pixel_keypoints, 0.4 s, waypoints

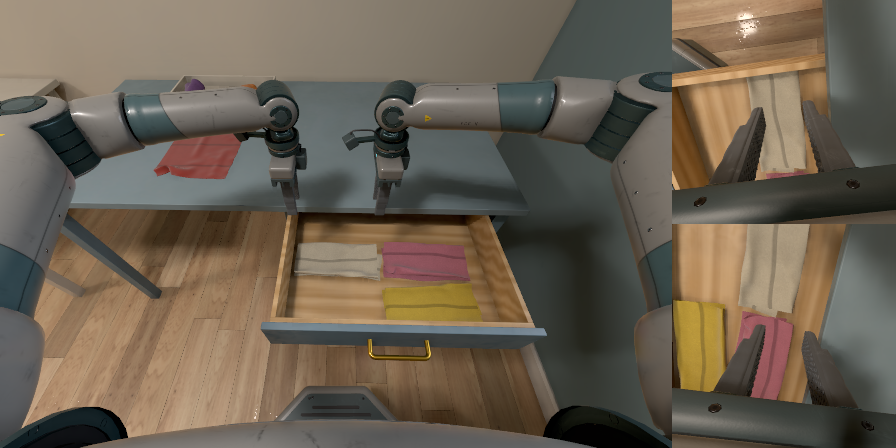R 110 -54 697, 0 61 79, 1 -79 61, 42. L -110 -55 698, 0 62 78, 1 -78 62, 44. Base. Head 0 52. Camera 1432, 0 -61 -79

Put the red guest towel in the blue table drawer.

R542371576539439568537416564 L452371574459416564457440568 B500500500
